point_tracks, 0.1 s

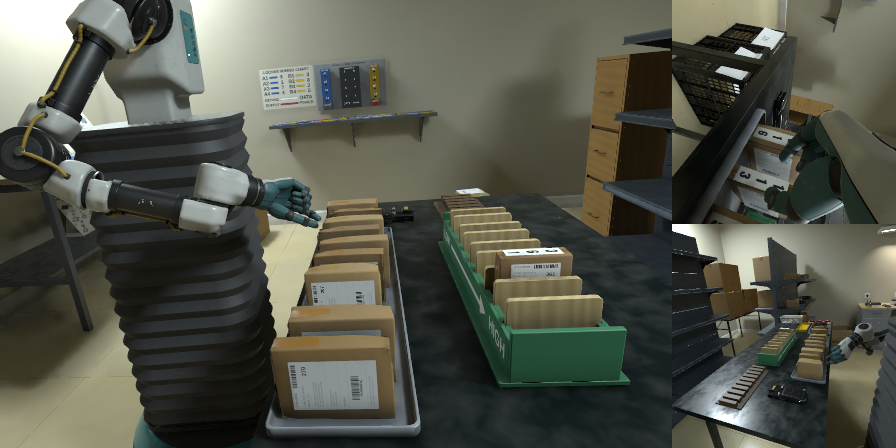R -48 -8 912, 89 46 8, 8 -32 95, 18, tips 15 24 124, 15 70 126, 7 44 74, -10 40 66, -21 39 60. Base. Camera 1093, -9 -95 -31
0: (262.3, 193.4, 0.903)
1: (311.3, 221.9, 0.894)
2: (313.6, 216.5, 0.930)
3: (0.015, 0.024, 0.124)
4: (0.015, 0.070, 0.126)
5: (0.007, 0.044, 0.074)
6: (-0.010, 0.040, 0.066)
7: (-0.021, 0.039, 0.060)
base: (0.000, 0.000, 0.000)

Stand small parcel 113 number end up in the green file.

0: (272.1, 196.9, 0.903)
1: (321.2, 225.4, 0.895)
2: (323.2, 219.9, 0.931)
4: (0.015, 0.070, 0.125)
